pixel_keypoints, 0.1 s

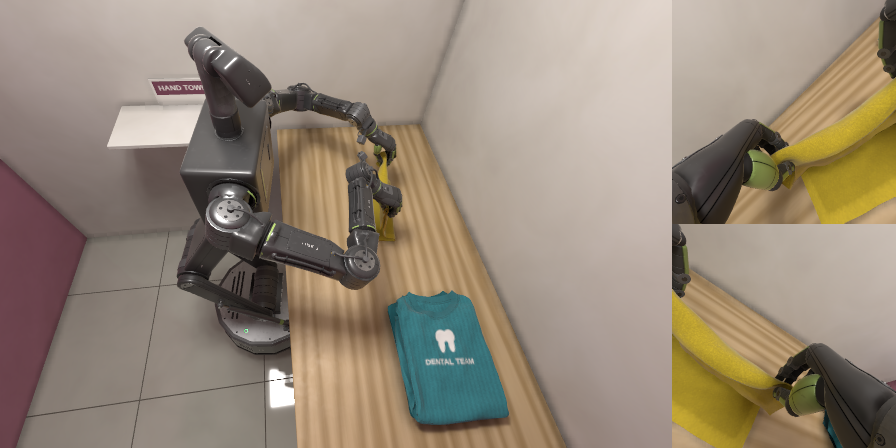R 176 -57 1090, 2 54 84, 100 -5 0, 4, tips 17 39 123, 23 58 126, 5 58 125, -12 53 122, -27 53 109. L 182 -238 1216, 2 60 80, -99 -7 8, 2, tips 18 -42 123, 23 -59 126, 4 -57 125, -13 -52 122, -28 -54 109. Base. Camera 1020, 7 -56 -82

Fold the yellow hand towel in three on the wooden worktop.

R560439493553472494557472494t504540476i496475489m500488495r500499499l500500500 L554366494549405494551405494t503462477i496525489m501512494r500501500l500500500 B500500500
